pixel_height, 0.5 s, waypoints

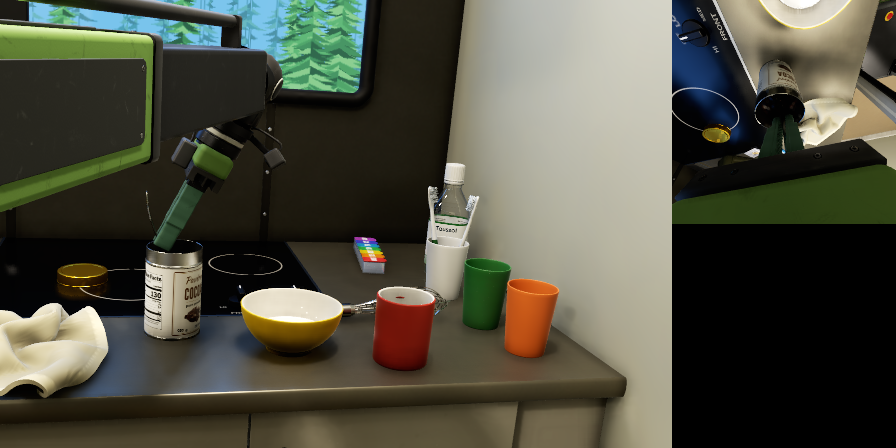R -216 278 1031, -43 90 -11, 25 0 -97, 8. Camera 416, 2 23 97, 100 -8 0

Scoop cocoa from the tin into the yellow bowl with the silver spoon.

R165249122505500480492
